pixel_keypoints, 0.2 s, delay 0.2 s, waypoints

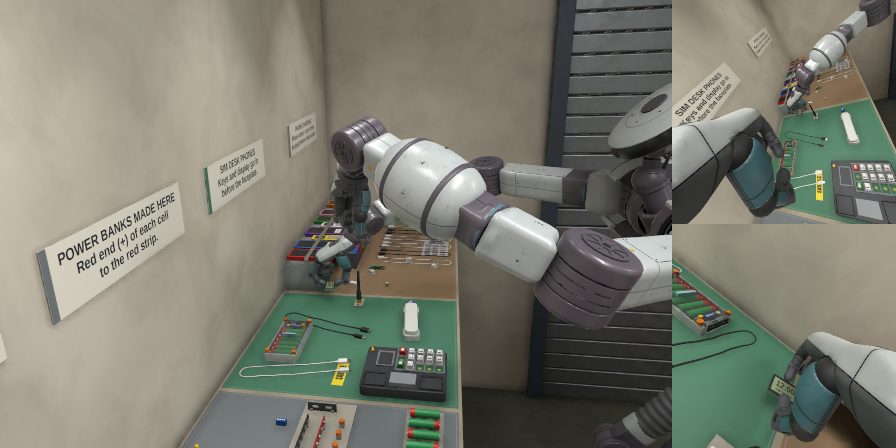R -20 198 1730, -1 95 32, -100 -3 6, 13, tips 25 34 133, 26 80 135, 9 54 81. L 37 27 1168, 4 95 31, 31 28 -91, 10, tips 24 -37 133, 26 -80 136, 9 -55 93. Base. Camera 773, -4 -95 -31

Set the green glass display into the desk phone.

R498511450501566452495567451t500503499i500496498m500502498 L514437500t500500500i500500500m500500500 B500500500
